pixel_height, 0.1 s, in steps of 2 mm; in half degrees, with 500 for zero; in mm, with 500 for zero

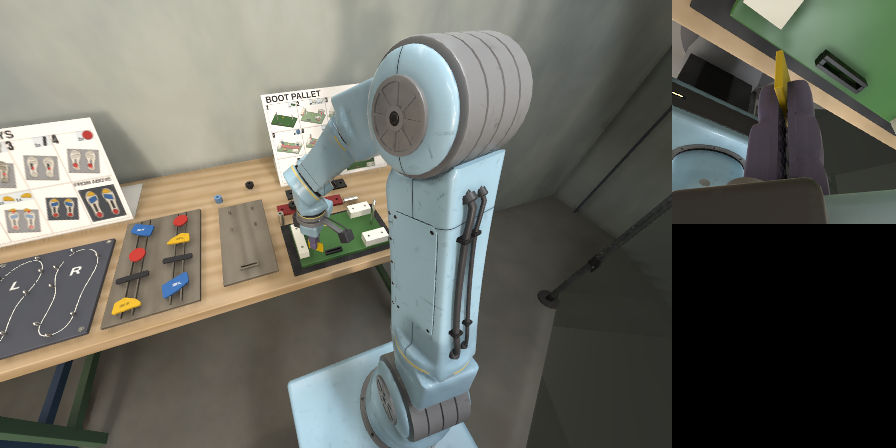R -53 503 410, 0 100 0, 36 0 93, 2. Camera 1448, 0 73 69, 100 0 0

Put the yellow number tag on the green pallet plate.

R324240468500456500498
